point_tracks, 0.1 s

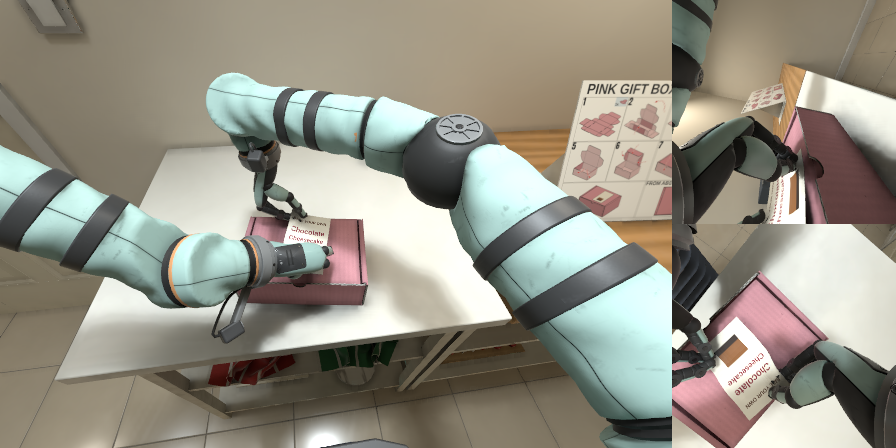R -70 -14 503, 74 52 43, -67 48 56, 2, tips 13 31 105, 19 45 106, 4 46 104. L -32 64 451, 14 16 98, -96 27 9, 0, tips 11 -36 104, 18 -42 105, 3 -42 105. Base. Head -8 38. Camera 1323, 2 -67 -74
0: (239.4, 176.7, 0.451)
1: (300.9, 212.1, 0.497)
2: (293.8, 218.1, 0.509)
3: (0.013, 0.031, 0.105)
4: (0.019, 0.045, 0.106)
5: (0.004, 0.046, 0.104)
10: (295.3, 259.4, 0.334)
11: (310.1, 263.3, 0.452)
12: (321.6, 260.2, 0.450)
13: (0.011, -0.036, 0.104)
14: (0.018, -0.042, 0.105)
15: (0.003, -0.042, 0.105)
base: (0.000, 0.000, 0.000)
head: (-0.140, 0.657)

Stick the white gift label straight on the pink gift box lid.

0: (243.5, 162.1, 0.456)
1: (304.2, 199.1, 0.502)
2: (291.4, 208.8, 0.522)
3: (0.013, 0.026, 0.104)
4: (0.019, 0.058, 0.104)
5: (0.004, 0.050, 0.104)
10: (295.4, 260.8, 0.338)
11: (309.7, 264.9, 0.456)
12: (321.2, 261.8, 0.455)
13: (0.012, -0.042, 0.102)
14: (0.019, -0.039, 0.104)
15: (0.004, -0.040, 0.104)
